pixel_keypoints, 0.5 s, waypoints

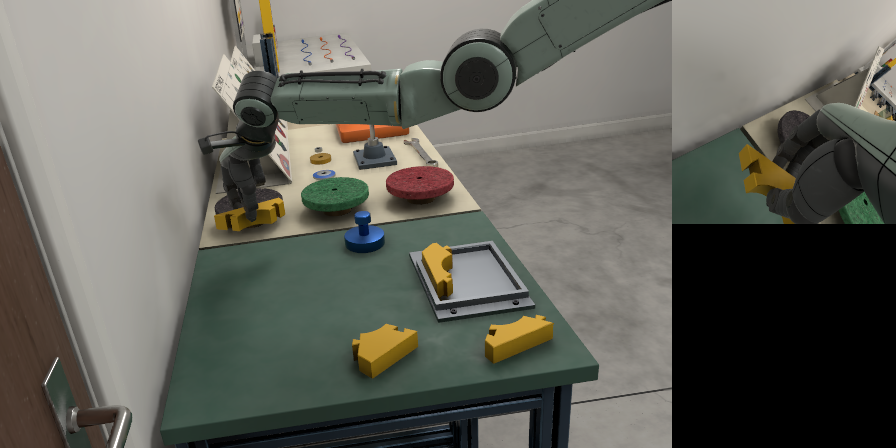R -169 -29 1197, 10 90 43, -44 -35 83, 22, tips 19 36 148, 30 77 150, 8 77 150, -13 52 68. Base. Camera 582, -10 -90 -43

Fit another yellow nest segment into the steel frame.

R388287453402387460397382451t502524492i499489497m500490495r500499501 B500500500
